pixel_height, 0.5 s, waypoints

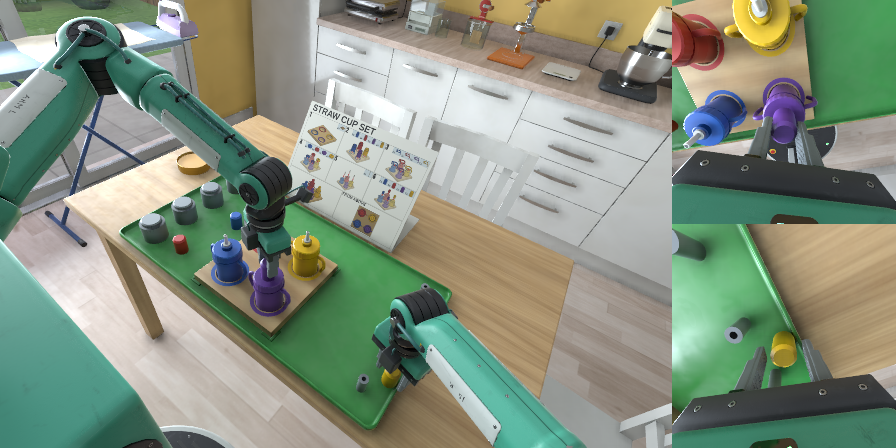R 182 680 322, 0 100 0, 63 0 -78, 48. L -83 570 486, 0 100 0, 55 0 -84, 30. Base. Camera 721, 7 67 74, 99 -10 0

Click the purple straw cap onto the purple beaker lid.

R391372041500500500468 L267265147500500500518 B500500500
